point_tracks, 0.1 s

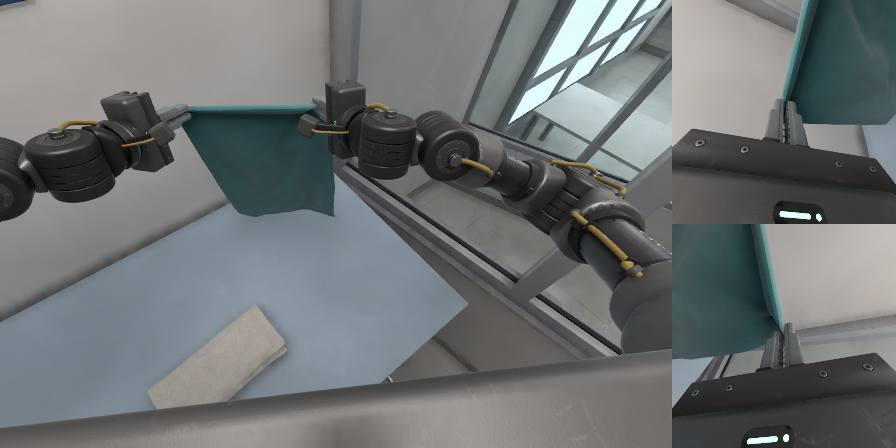R -29 -218 566, -46 -54 70, -3 -79 -62, 4. L -277 -198 552, 28 -60 75, 3 79 61, 4. Base. Head -6 56. Camera 1625, 0 -57 -82
0: (352.2, 124.4, 0.481)
1: (319.6, 110.7, 0.573)
2: (318.8, 97.1, 0.558)
10: (127.1, 138.0, 0.461)
11: (182.3, 118.6, 0.559)
12: (177.7, 105.1, 0.544)
base: (0.000, 0.000, 0.000)
head: (-0.104, 0.980)

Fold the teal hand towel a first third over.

0: (351.2, 122.2, 0.492)
1: (319.3, 108.4, 0.583)
2: (318.7, 97.4, 0.571)
10: (130.8, 135.6, 0.472)
11: (184.3, 117.3, 0.570)
12: (180.1, 104.4, 0.556)
base: (-0.005, 0.000, 0.001)
